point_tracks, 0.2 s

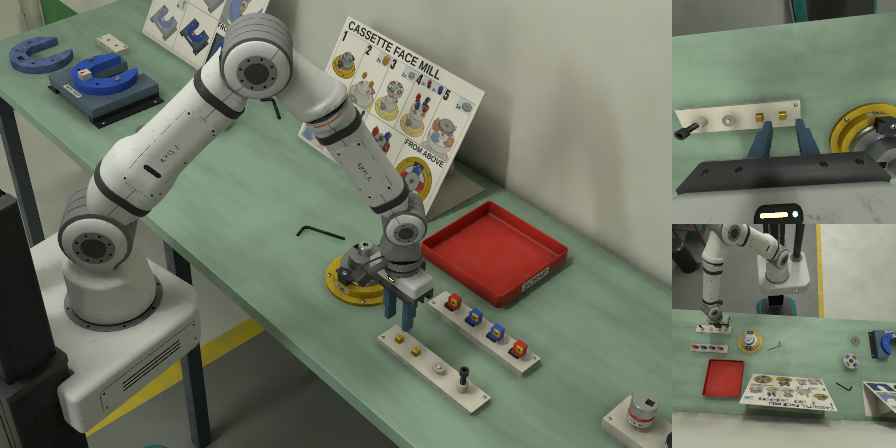R 111 164 1670, 1 78 63, -66 -47 59, 32. Camera 1255, 1 -77 -64
0: (400.4, 265.4, 1.595)
1: (408.4, 324.3, 1.655)
2: (387.6, 308.6, 1.686)

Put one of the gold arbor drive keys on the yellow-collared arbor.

0: (402.1, 277.1, 1.613)
1: (410.1, 334.9, 1.674)
2: (389.5, 319.2, 1.704)
